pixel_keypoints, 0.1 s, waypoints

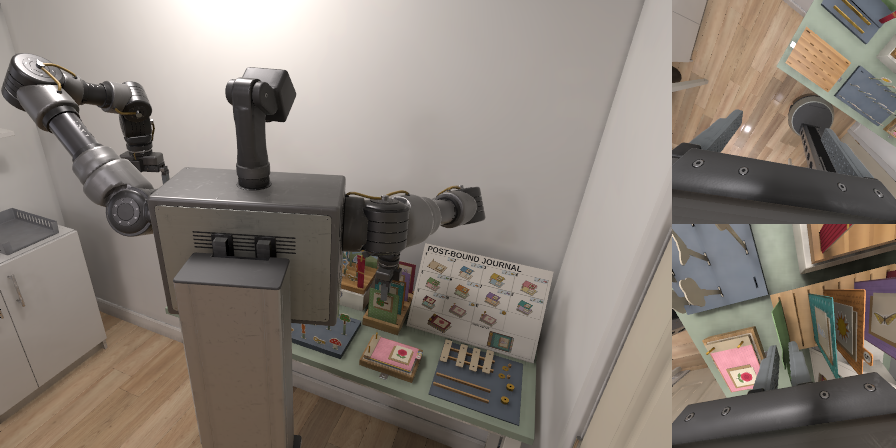R 166 241 1433, -3 89 45, 41 -40 82, 15. L -571 -98 1286, -3 89 45, 100 6 -6, 110. Base. Camera 1797, 3 -89 -45

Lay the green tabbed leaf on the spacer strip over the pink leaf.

R551559500 L306394500 B500500501
